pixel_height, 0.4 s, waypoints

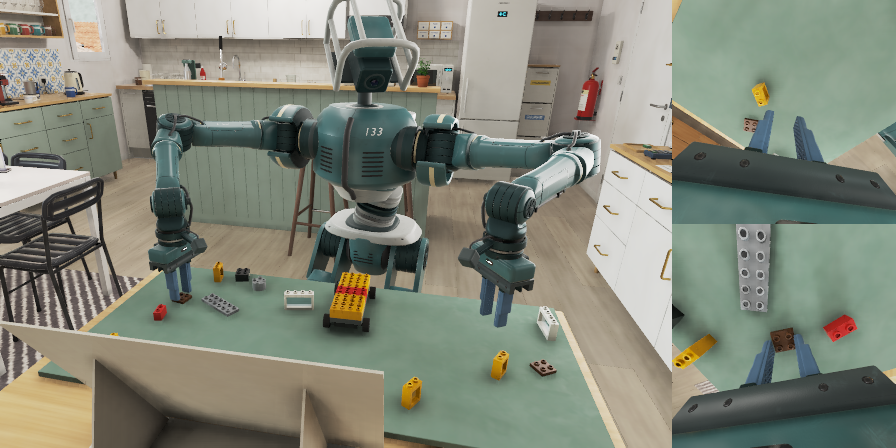R -343 512 888, 0 100 0, -37 0 -93, 29. L 284 438 688, 1 100 0, -33 0 94, 29. Base. Camera 546, 0 36 93, 100 -1 0

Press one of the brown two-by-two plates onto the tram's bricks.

R180292028500501500500 L492313108
